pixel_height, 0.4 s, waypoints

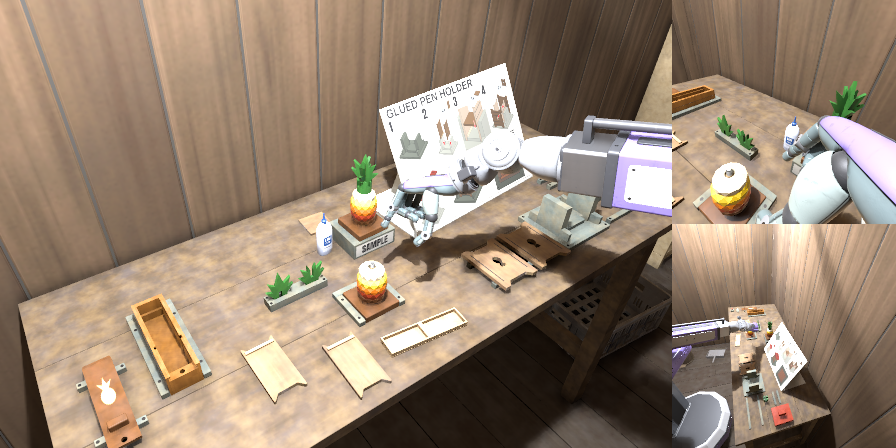R 121 616 768, -36 85 -37, -76 -4 65, 36, tips 15 10 122, 15 85 123, 7 36 87, -9 31 78, -18 32 70. Base. Camera 756, 0 62 79, 100 1 0

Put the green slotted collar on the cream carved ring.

R438198160508507491489t500507500i500493500m500500500r500500500l500500500
